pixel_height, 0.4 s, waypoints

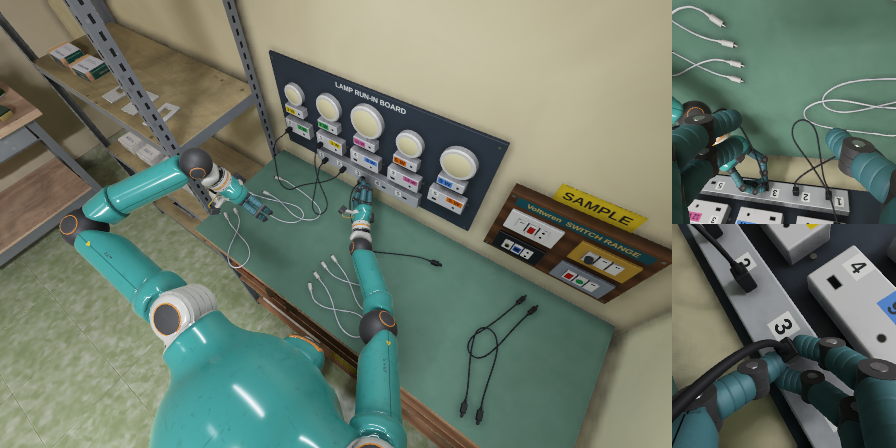R 23 894 752, 5 -16 99, 48 -86 -16, 0, tips 0 -7 143, 12 14 147, -12 -1 142. L -276 761 571, 36 93 11, -66 17 73, 60, tips 0 39 146, 12 -38 146, -12 -38 147. Base. Camera 1024, -6 83 55, 100 7 0

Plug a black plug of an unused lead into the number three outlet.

R364182129499501501500t500517491i500480491m500495497 L258207263500500500499t500500500i500500500 B500500499
